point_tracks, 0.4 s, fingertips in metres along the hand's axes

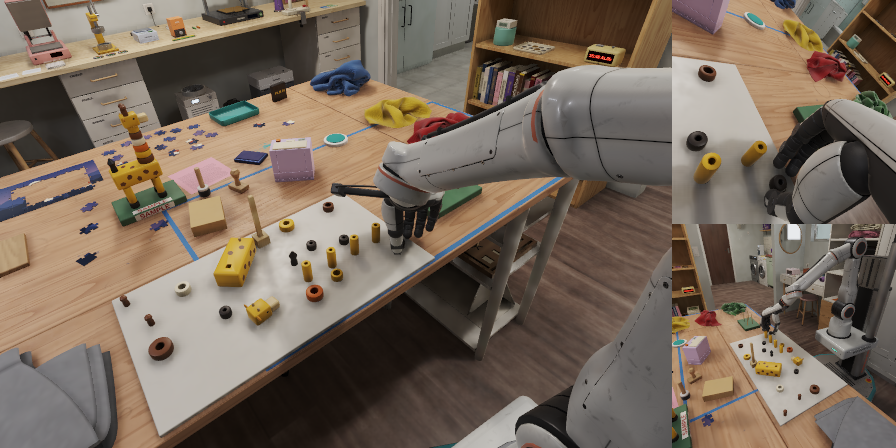R 135 30 838, 7 75 65, 25 -65 72, 30, tips 21 41 176, 30 92 178, 6 93 178, -18 93 173, -40 96 155. Base. Camera 586, -7 -78 -63
0: (400.3, 192.1, 0.759)
1: (396.4, 245.1, 0.820)
2: (399.5, 229.4, 0.856)
3 thumb: (0.021, 0.041, 0.176)
4 index: (0.030, 0.092, 0.178)
5 middle: (0.006, 0.093, 0.178)
6 ring: (-0.018, 0.093, 0.173)
7 little: (-0.040, 0.096, 0.155)
base: (0.000, 0.000, 0.000)

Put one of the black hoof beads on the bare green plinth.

0: (400.2, 194.2, 0.761)
1: (397.2, 244.3, 0.828)
2: (399.3, 233.3, 0.853)
3 thumb: (0.021, 0.048, 0.177)
4 index: (0.030, 0.084, 0.178)
5 middle: (0.006, 0.082, 0.178)
6 ring: (-0.018, 0.084, 0.173)
7 little: (-0.039, 0.085, 0.155)
